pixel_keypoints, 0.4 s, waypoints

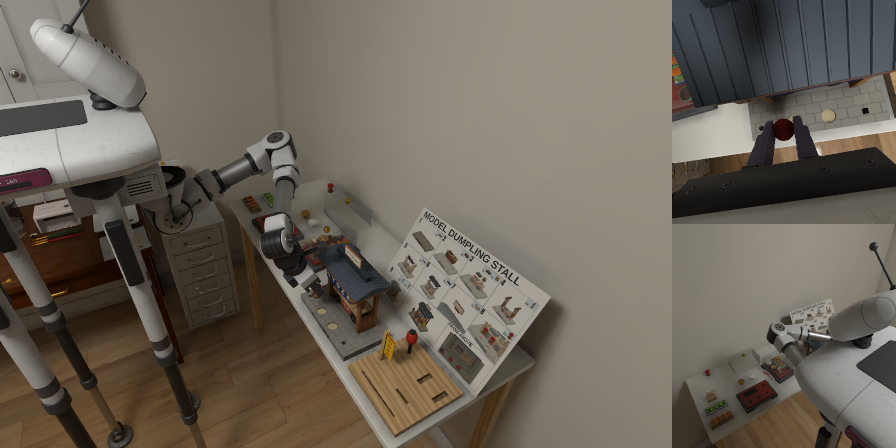R -55 179 1091, 39 59 70, 52 49 -70, 25. Base. Camera 862, 1 -83 -56

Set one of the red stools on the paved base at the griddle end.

R465574518483604507487610523 B500500500
